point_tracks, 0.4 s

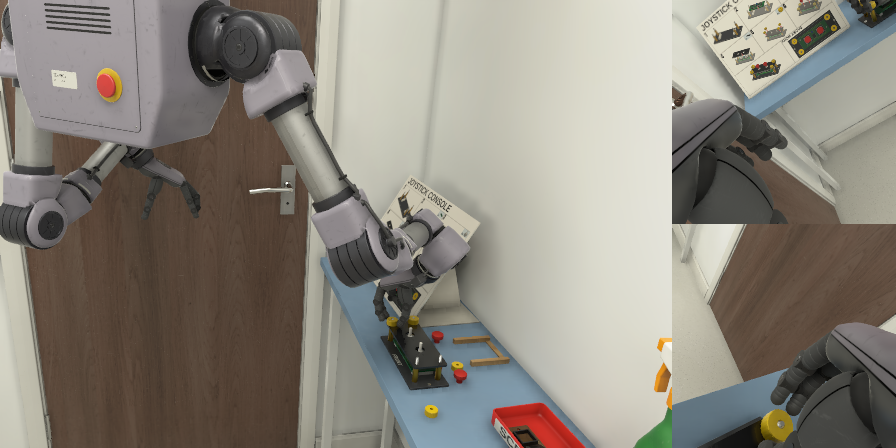R 126 211 1274, -6 94 34, -75 -26 60, 30, tips 15 25 124, 22 69 125, 5 70 126, -11 40 66, -27 37 60. L -400 -25 1379, -6 94 34, -94 7 -34, 96, tips 15 12 123, 26 -105 124, 5 -106 125, -16 -106 122, -40 -102 103. Base. Camera 1484, 6 -94 -34
0: (396.4, 268.3, 1.234)
1: (400.4, 321.4, 1.259)
2: (382.3, 313.3, 1.289)
3: (0.015, 0.025, 0.124)
4: (0.022, 0.069, 0.125)
5: (0.005, 0.070, 0.126)
6: (-0.011, 0.040, 0.066)
7: (-0.027, 0.037, 0.060)
10: (167.6, 164.2, 1.339)
11: (144.5, 214.0, 1.359)
12: (194.2, 211.1, 1.399)
13: (0.015, 0.012, 0.123)
14: (0.026, -0.105, 0.124)
15: (0.005, -0.106, 0.125)
16: (-0.016, -0.106, 0.122)
17: (-0.040, -0.102, 0.103)
base: (0.000, 0.000, 0.000)

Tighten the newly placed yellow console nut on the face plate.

0: (396.6, 268.1, 1.235)
1: (399.0, 320.5, 1.262)
2: (384.0, 313.8, 1.287)
3: (0.015, 0.029, 0.124)
4: (0.021, 0.064, 0.125)
5: (0.005, 0.064, 0.126)
10: (167.6, 164.1, 1.339)
11: (144.5, 213.9, 1.359)
12: (194.2, 211.1, 1.399)
